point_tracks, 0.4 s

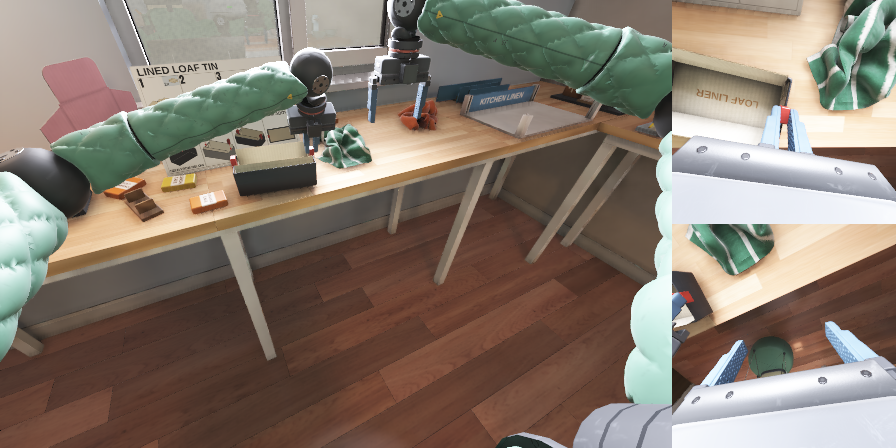R 143 -265 652, 0 77 64, 97 -16 20, 109. L -67 -208 732, -8 48 87, 97 -18 19, 11. Base. Camera 410, 0 -76 -65
0: (402.2, 56.0, 0.575)
1: (369.0, 115.9, 0.640)
2: (418.3, 111.5, 0.665)
10: (310.3, 109.0, 0.627)
11: (315.9, 145.8, 0.735)
12: (304.5, 147.2, 0.729)
base: (0.000, 0.000, 0.000)

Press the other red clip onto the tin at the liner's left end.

0: (402.3, 56.4, 0.576)
1: (369.1, 116.2, 0.640)
2: (418.4, 111.8, 0.666)
10: (311.2, 110.5, 0.630)
11: (313.8, 147.2, 0.736)
12: (306.6, 148.1, 0.732)
